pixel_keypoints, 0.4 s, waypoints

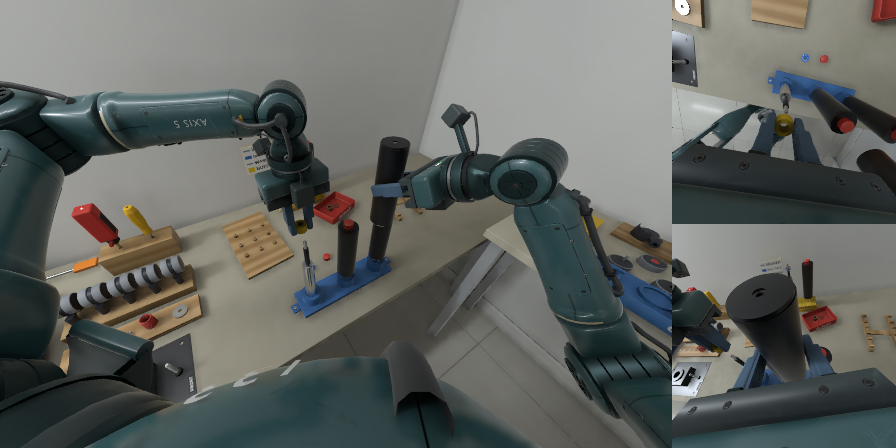R 99 -75 428, -58 -7 81, 74 -46 49, 49. L -70 2 438, 0 73 68, 86 -35 38, 24. Base. Head 15 43. Camera 598, 0 -73 -69

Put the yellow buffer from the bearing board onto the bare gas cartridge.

R614432501543448506561431495 L457419503470497492460502512 B501498499 E499500
